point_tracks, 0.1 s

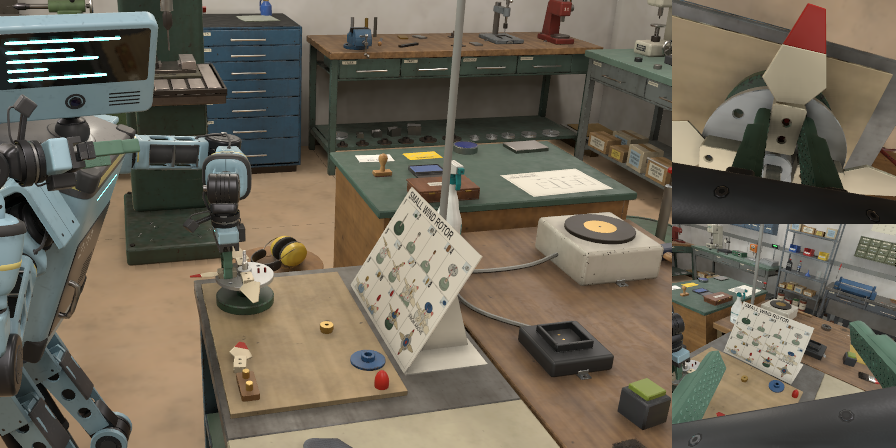R -348 -112 1248, 78 -16 61, 60 -11 -79, 110. L -260 111 1880, -2 93 38, -27 -37 89, 25. Base. Camera 933, 3 -92 -38
0: (39.0, 160.4, 1.175)
1: (100.4, 159.2, 1.299)
2: (131.4, 144.5, 1.196)
10: (224.2, 223.1, 1.834)
11: (224.6, 265.7, 1.900)
12: (227.4, 273.7, 1.859)
base: (0.000, 0.000, 0.000)

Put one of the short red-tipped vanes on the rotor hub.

0: (39.0, 160.4, 1.175)
1: (100.4, 159.3, 1.299)
2: (131.4, 144.5, 1.196)
10: (224.1, 223.2, 1.834)
11: (224.3, 264.9, 1.904)
12: (227.7, 274.7, 1.855)
